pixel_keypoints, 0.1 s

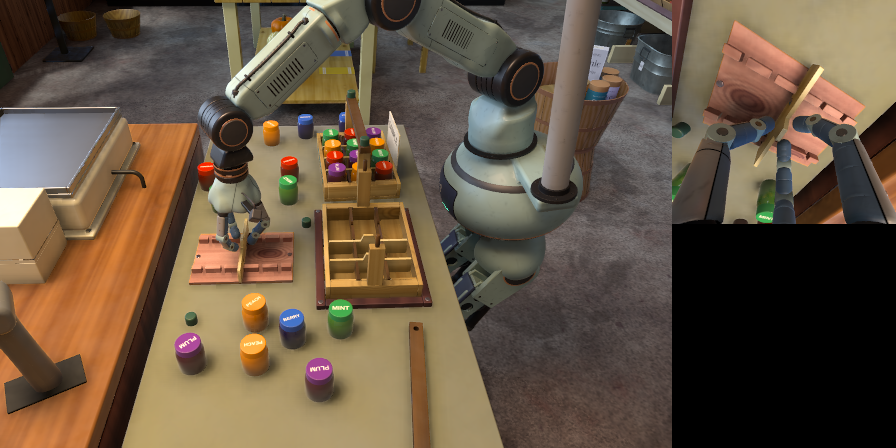R -189 29 1019, -2 78 62, -100 2 -5, 25, tips 0 -21 146, 18 10 146, -18 10 146. Base. Camera 715, 1 -78 -63

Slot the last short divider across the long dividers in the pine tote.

R398448503417522503392523502t500500500i500500500m500500500
